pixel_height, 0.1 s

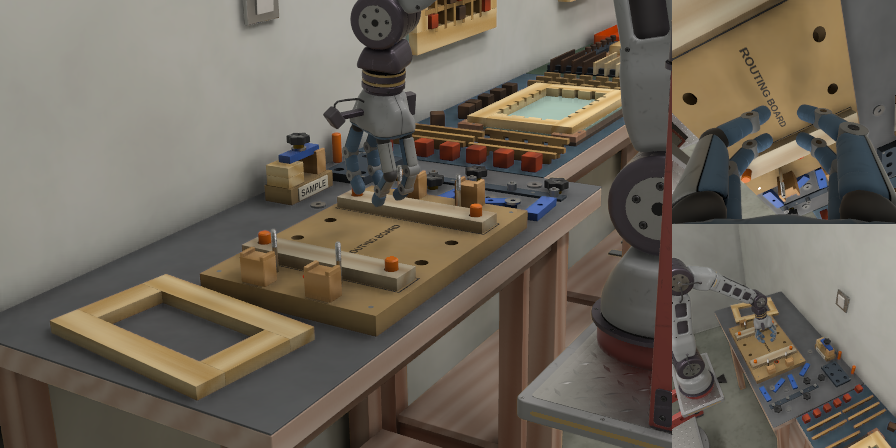R 41 462 1428, -6 99 13, -54 -14 83, 29, tips 18 -22 147, 18 23 146, -18 22 147, -18 -22 146. Base. Camera 531, -2 34 94, 100 5 0

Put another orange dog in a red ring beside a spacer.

R373176067502519509500t500500500i500500500m500500499r500500500 B500500500
